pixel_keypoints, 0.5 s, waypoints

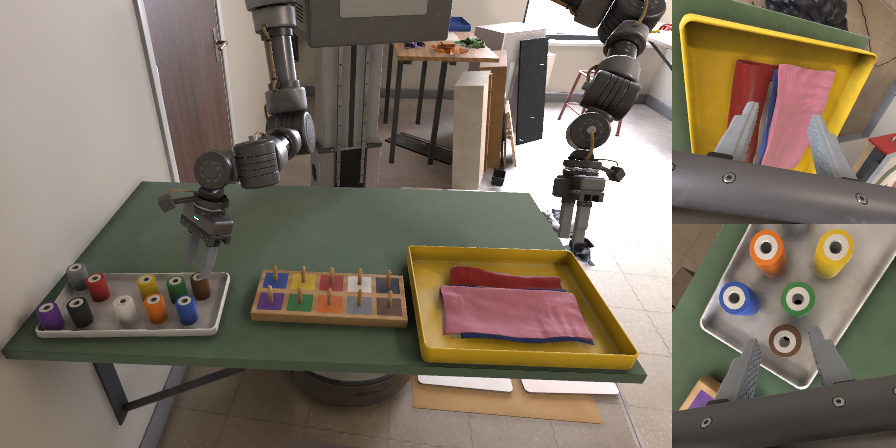R -281 86 913, -27 92 29, -71 -40 58, 48. L 485 22 927, -9 99 13, -3 13 -99, 50. Base. Camera 664, 1 -83 -55

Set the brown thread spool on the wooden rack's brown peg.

R373484492368577494354551499 L741428500 B500500500
